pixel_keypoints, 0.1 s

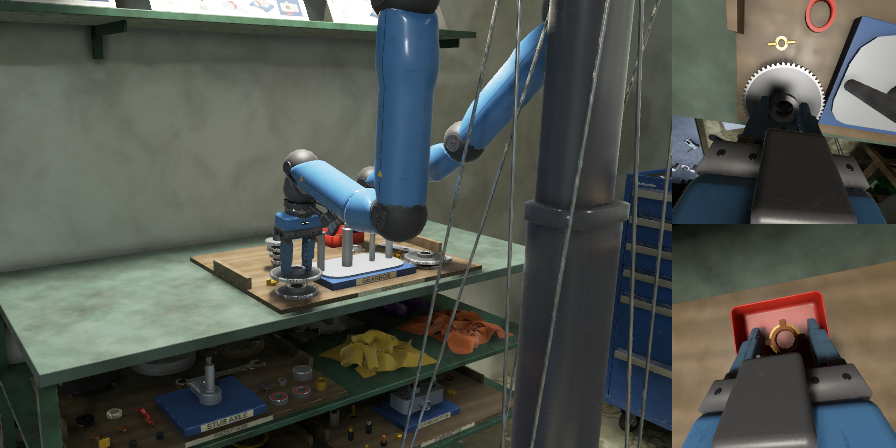R 12 29 1896, -37 65 66, 81 -12 57, 64. L -87 93 1436, -7 95 30, 82 -12 56, 42. Base. Camera 483, 1 -98 -22

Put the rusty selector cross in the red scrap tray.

R519472500497514506510511494 L463483499470557498450562501 B500500500
